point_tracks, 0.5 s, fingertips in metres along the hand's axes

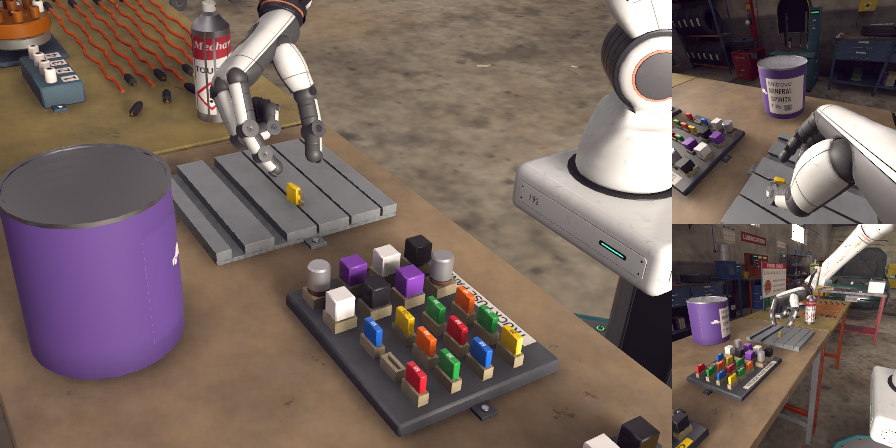R -58 -88 1041, 36 93 2, -78 31 -54, 23, tips 22 33 177, 22 94 178, 9 62 106, -14 57 94, -30 56 85. Base. Camera 532, 2 -85 -52
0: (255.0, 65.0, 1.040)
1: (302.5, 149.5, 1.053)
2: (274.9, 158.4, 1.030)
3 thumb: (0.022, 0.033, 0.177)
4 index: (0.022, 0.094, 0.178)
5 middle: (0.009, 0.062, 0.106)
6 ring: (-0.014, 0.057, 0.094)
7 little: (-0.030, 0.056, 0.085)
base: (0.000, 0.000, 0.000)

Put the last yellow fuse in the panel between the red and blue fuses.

0: (249.6, 80.0, 1.057)
1: (296.3, 161.2, 1.056)
2: (281.3, 166.4, 1.042)
3 thumb: (0.021, 0.046, 0.177)
4 index: (0.022, 0.086, 0.178)
5 middle: (0.009, 0.063, 0.106)
6 ring: (-0.015, 0.057, 0.094)
7 little: (-0.029, 0.056, 0.085)
